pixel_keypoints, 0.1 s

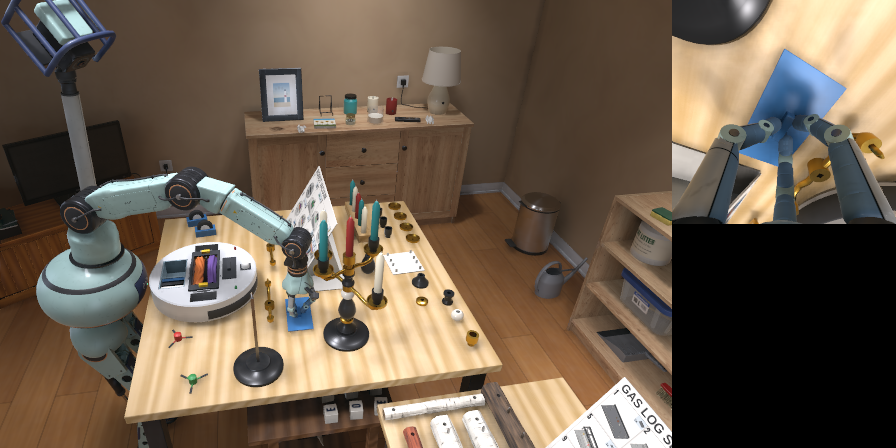R -119 269 1547, -2 85 53, -99 5 -13, 17, tips 0 -13 147, 15 11 149, -15 11 149. Base. Camera 1080, 2 -85 -53

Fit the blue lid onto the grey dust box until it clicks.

R461576495465620494458621496t500507496i498495499m501496499 B500500500
